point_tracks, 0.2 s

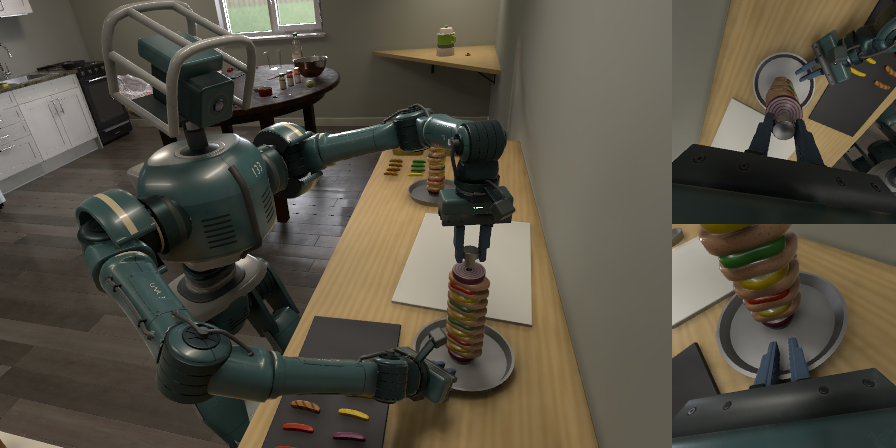R 214 288 837, 63 20 75, 68 31 -66, 14. L 239 53 756, 9 86 50, -100 5 8, 29. Base. Camera 704, -9 -86 -50
0: (413.5, 373.5, 0.747)
1: (436.4, 364.7, 0.848)
2: (451.2, 374.1, 0.826)
10: (474.4, 192.4, 0.697)
11: (455.4, 253.7, 0.758)
12: (483.5, 252.4, 0.754)
base: (0.000, 0.000, 0.000)

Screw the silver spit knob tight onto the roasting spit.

0: (413.0, 376.4, 0.752)
1: (435.0, 368.1, 0.853)
2: (449.8, 377.6, 0.831)
10: (475.0, 191.9, 0.696)
11: (456.5, 251.4, 0.763)
12: (483.8, 254.1, 0.748)
